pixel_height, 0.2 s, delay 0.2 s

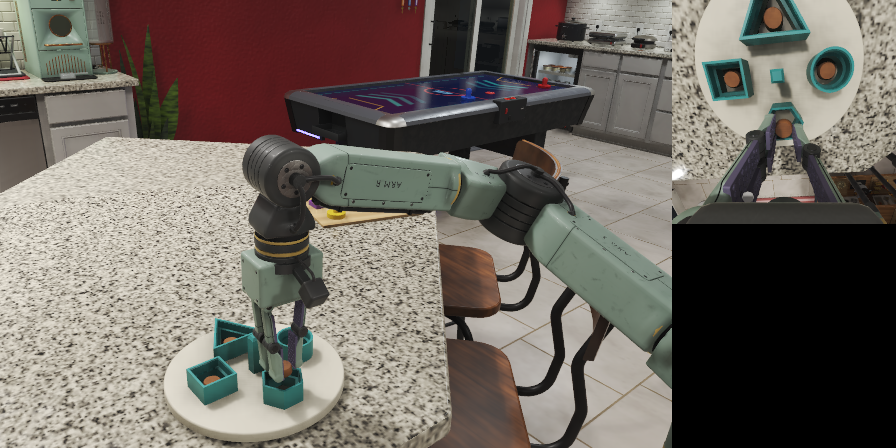R -56 438 613, 0 100 0, 83 0 56, 21. Base. Camera 514, 1 38 92, 100 -2 0

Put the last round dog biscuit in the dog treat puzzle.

R282363065500500500498
